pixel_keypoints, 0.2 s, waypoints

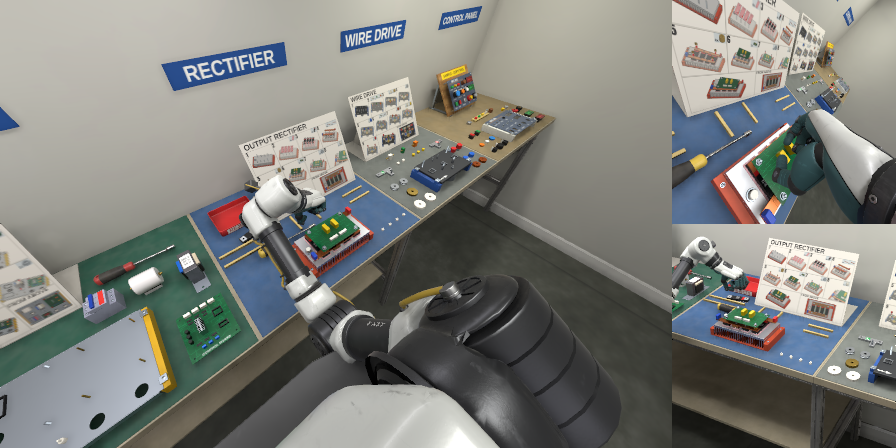R -84 -23 740, 4 61 79, 44 -72 53, 7, tips 17 31 107, 18 63 108, 6 44 75, -10 40 66, -21 39 60. Base. Head -39 48. Camera 698, 0 -67 -75

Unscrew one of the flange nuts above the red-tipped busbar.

R466447507470492510473486503t500500500i499501500m500500500r500501500l500500500
